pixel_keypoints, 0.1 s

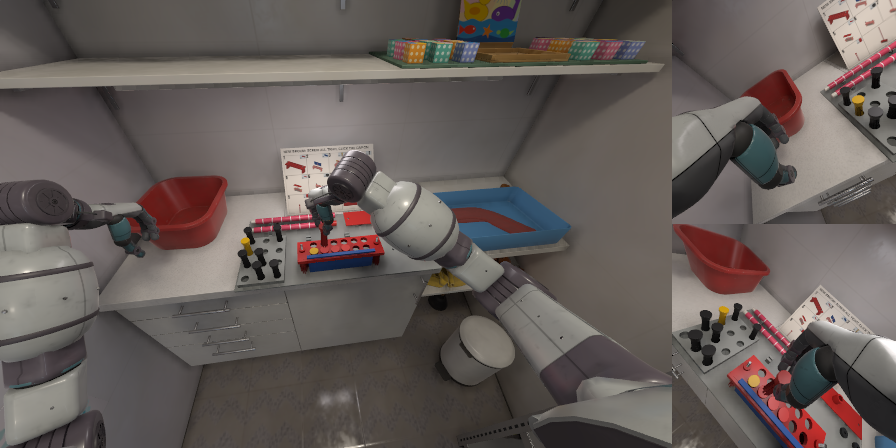R -40 4 687, 0 74 67, -46 -59 66, 22, tips 21 35 153, 30 79 155, 6 78 154. L -535 53 626, 0 75 66, 13 66 -74, 43, tips 21 -26 153, 30 -89 155, 6 -90 154. Base. Head -8 42. Camera 1551, 0 -74 -67

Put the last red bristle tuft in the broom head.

R506448517507501522503492508t501512497i499492498m500497499 L282476500305537505314517495t500500500i500500500m500500500 B500500500
